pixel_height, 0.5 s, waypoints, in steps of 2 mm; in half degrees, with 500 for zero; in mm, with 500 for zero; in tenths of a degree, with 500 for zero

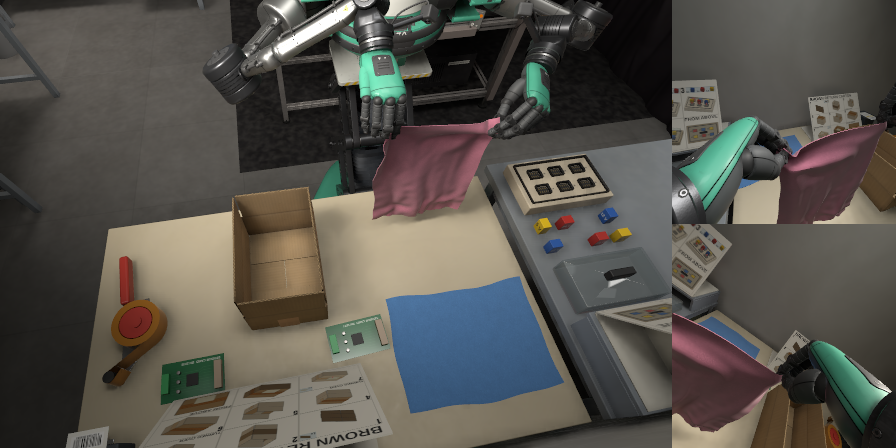R 100 519 515, 4 97 -23, 16 -23 -96, 0, tips 14 58 117, 22 55 126, 4 52 124, -12 49 122, -28 51 110. L 317 545 550, -62 73 -28, -17 22 96, 0, tips 15 -55 119, 21 -60 127, 3 -55 126, -13 -49 122, -27 -51 109. Base. Camera 1711, 0 86 51, 100 0 0

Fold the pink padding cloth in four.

R385140581505500501500t505517488i497478489m501492495r500500500l500501500 L486138566500501501500t505480486i499527488m501511494r500500500l500500500 B500500500
